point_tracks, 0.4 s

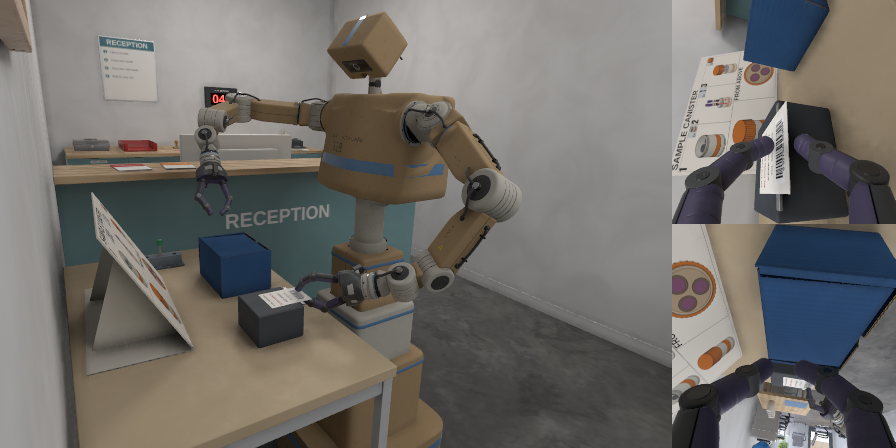R -344 -39 1195, 20 93 -32, 83 1 56, 17, tips 0 -17 146, 0 17 147. L -77 163 977, -95 15 27, 26 86 44, 16, tips 0 17 146, 0 -16 146. Base. Camera 494, 4 -96 -26
0: (210.6, 172.4, 1.233)
1: (208.7, 209.4, 1.185)
2: (221.4, 209.8, 1.205)
3: (0.000, -0.017, 0.146)
4: (0.000, 0.017, 0.147)
10: (351.4, 287.1, 0.945)
11: (304.5, 298.6, 0.985)
12: (299.9, 286.5, 0.969)
13: (0.000, 0.017, 0.146)
14: (0.000, -0.016, 0.146)
base: (0.000, 0.000, 0.000)

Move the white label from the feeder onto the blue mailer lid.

0: (210.5, 172.4, 1.233)
1: (208.7, 209.4, 1.185)
2: (221.2, 209.8, 1.205)
3: (0.000, -0.016, 0.146)
4: (0.000, 0.017, 0.146)
10: (350.7, 286.9, 0.944)
11: (303.3, 297.2, 0.983)
12: (299.7, 287.8, 0.971)
13: (0.000, 0.012, 0.146)
14: (0.000, -0.012, 0.146)
